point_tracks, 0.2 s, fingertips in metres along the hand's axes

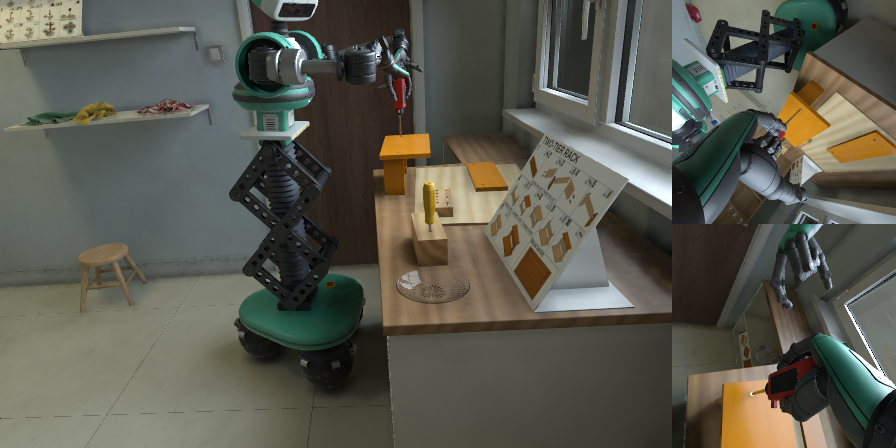R 227 -481 1901, 12 93 35, 66 -34 67, 33, tips -2 20 122, 21 65 124, 5 72 125, -13 78 121, -27 68 109. L 303 -589 2014, 54 64 -55, 76 -65 -1, 88, tips 15 5 124, 24 -98 125, 6 -98 125, -10 -40 66, -21 -39 60. Base. Camera 1291, -9 -93 -36
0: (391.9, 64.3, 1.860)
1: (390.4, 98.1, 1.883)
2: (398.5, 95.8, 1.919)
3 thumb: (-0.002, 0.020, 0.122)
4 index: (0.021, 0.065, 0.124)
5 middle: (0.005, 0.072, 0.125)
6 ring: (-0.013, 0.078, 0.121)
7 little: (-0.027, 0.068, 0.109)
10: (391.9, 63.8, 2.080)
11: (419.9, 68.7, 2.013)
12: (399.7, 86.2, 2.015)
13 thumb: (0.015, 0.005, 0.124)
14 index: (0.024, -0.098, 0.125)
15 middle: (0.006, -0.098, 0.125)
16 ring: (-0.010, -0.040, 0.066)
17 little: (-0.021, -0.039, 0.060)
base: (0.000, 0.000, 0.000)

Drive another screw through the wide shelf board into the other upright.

0: (392.8, 67.3, 1.862)
1: (392.0, 100.7, 1.891)
2: (398.0, 99.1, 1.917)
3 thumb: (0.019, 0.071, 0.100)
4 index: (0.020, 0.045, 0.116)
5 middle: (0.004, 0.057, 0.120)
6 ring: (-0.012, 0.071, 0.121)
7 little: (-0.027, 0.069, 0.109)
10: (392.4, 64.0, 2.080)
11: (420.4, 68.9, 2.014)
12: (400.1, 86.4, 2.015)
13 thumb: (0.015, 0.005, 0.125)
14 index: (0.023, -0.098, 0.125)
15 middle: (0.006, -0.099, 0.125)
